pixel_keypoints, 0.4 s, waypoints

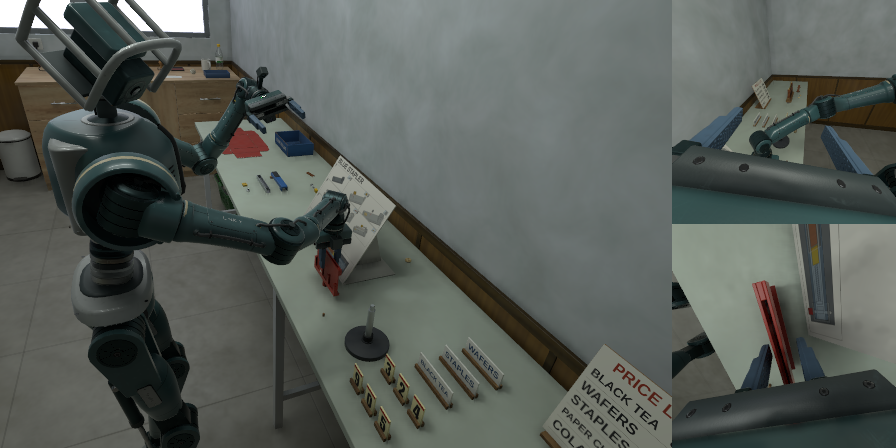R -21 117 1306, -9 85 51, 91 -14 38, 35. L -145 -280 1161, 55 60 -58, -83 42 -36, 110. Base. Camera 1658, 7 -86 -50

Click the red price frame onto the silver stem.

R495507501489557506495555496 L426317500 B500500500
